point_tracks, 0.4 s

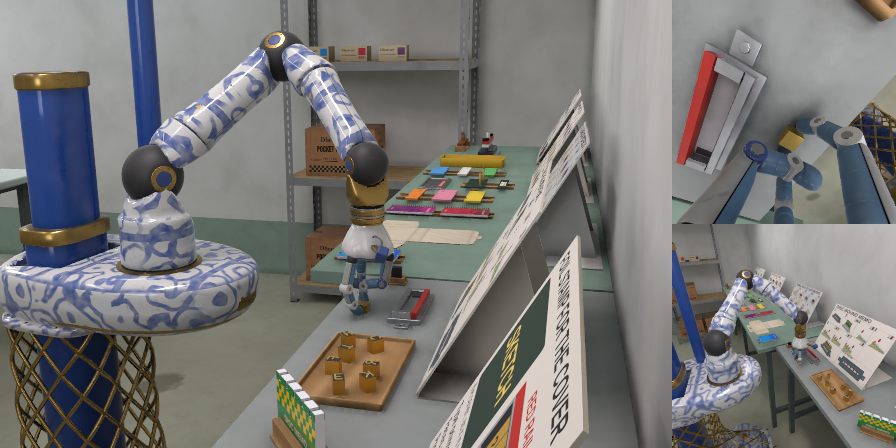R 57 142 1349, 2 97 23, -96 -5 29, 36, tips 0 28 103, 22 12 147, -21 12 147. Base. Camera 467, -2 -97 -23
0: (366.5, 237.4, 1.321)
1: (382.2, 303.9, 1.341)
2: (352.0, 301.3, 1.357)
3: (0.000, 0.028, 0.103)
4: (0.022, 0.012, 0.147)
5: (-0.021, 0.012, 0.147)
base: (0.000, 0.000, 0.000)

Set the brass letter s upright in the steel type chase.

0: (366.6, 234.2, 1.320)
1: (382.1, 300.7, 1.340)
2: (352.2, 298.3, 1.356)
